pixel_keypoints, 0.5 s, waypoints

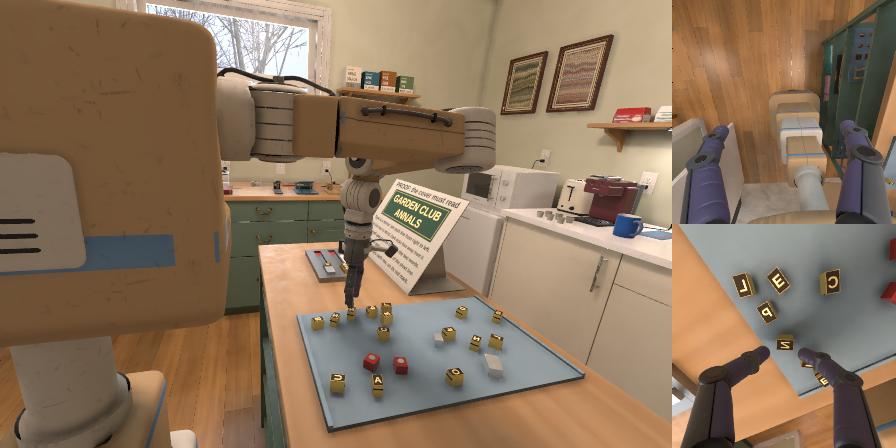R 39 167 712, -5 96 27, -28 24 -93, 32, tips 0 -25 145, 0 24 146. L -549 -96 712, -6 96 27, 96 -2 28, 126, tips 0 75 146, 0 -74 147. Base. Camera 416, 6 -96 -27

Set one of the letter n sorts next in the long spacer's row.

R518554511517618505512633516t500504500i500496500 L253355500297437500223436500 B500500500
